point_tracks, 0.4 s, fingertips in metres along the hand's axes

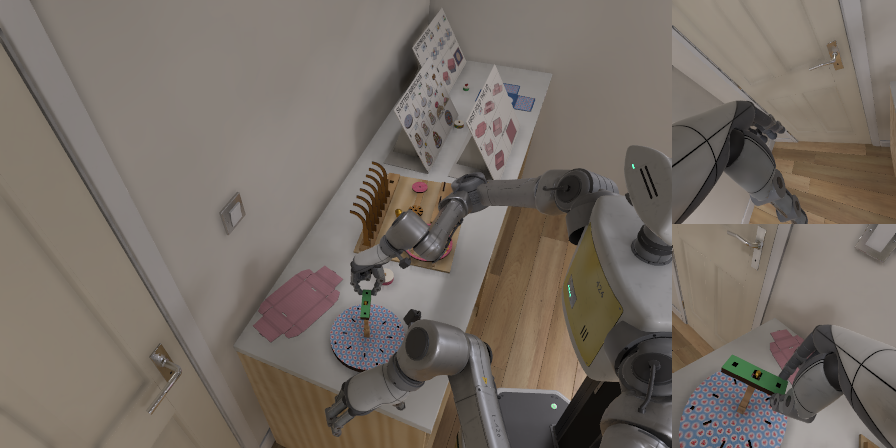R 85 184 1359, 6 82 57, -99 -4 16, 10, tips 16 32 134, 17 68 135, 7 49 68, -11 46 61. L 57 339 909, 7 68 73, 97 -21 9, 104, tips 9 10 133, 25 -112 135, 6 -113 135, -11 -113 131. Base. Camera 1310, -7 -68 -73
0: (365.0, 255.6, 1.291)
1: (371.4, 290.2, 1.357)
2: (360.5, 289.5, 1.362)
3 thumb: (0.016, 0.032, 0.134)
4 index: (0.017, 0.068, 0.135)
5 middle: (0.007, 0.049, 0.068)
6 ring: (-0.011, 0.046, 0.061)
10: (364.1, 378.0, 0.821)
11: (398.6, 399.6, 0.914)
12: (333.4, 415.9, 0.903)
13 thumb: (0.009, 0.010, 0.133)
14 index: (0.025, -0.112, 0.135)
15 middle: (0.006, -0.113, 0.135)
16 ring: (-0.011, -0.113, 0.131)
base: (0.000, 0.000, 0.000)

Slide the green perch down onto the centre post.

0: (364.3, 256.1, 1.291)
1: (368.5, 290.3, 1.358)
2: (361.2, 289.8, 1.362)
3 thumb: (0.019, 0.039, 0.132)
4 index: (0.018, 0.062, 0.133)
10: (364.2, 378.0, 0.821)
11: (398.6, 399.5, 0.914)
12: (333.5, 415.9, 0.903)
